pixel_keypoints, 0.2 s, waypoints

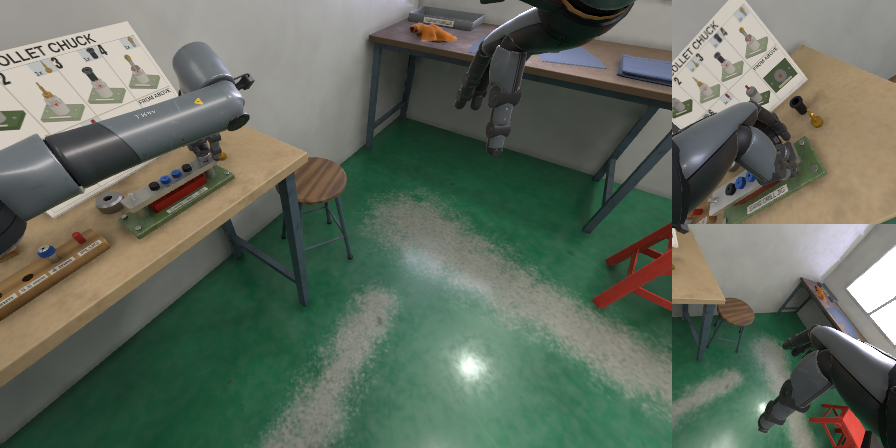R 187 -134 378, 0 69 73, 6 -73 69, 96, tips 17 -13 122, 29 106 123, 6 107 125, -18 107 121. L -292 -167 670, 0 68 73, 82 42 -39, 34, tips 16 -23 124, 26 -73 125, 6 -74 126, -13 -40 67. Base. Camera 453, 0 -69 -73

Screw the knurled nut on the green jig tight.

R691174497660380497635315498 L332319472361402478348392475t500499500i500501500m500503499r500500500 B500500497
